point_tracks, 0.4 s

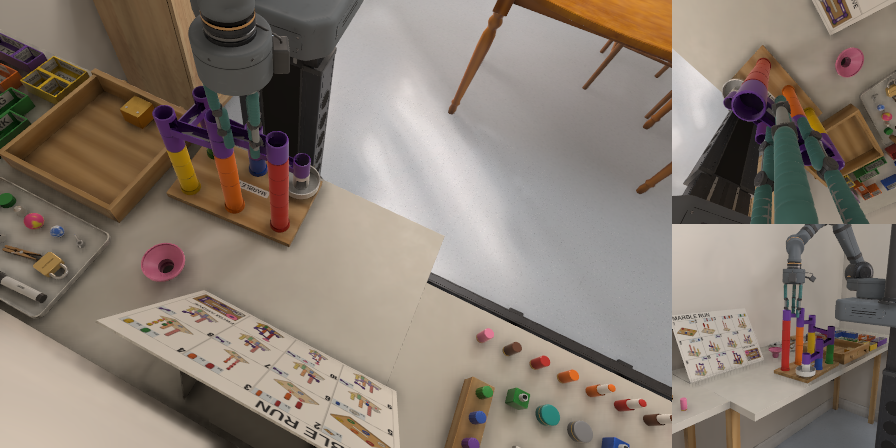R -149 -139 658, -10 49 87, -37 79 -49, 38. Base. Camera 791, 11 -48 -87
0: (236.6, 80.4, 0.554)
1: (253.1, 126.8, 0.672)
2: (236.1, 151.0, 0.644)
base: (0.000, 0.000, 0.000)

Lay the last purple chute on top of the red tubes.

0: (236.6, 80.5, 0.554)
1: (255.6, 123.2, 0.677)
2: (233.3, 155.1, 0.639)
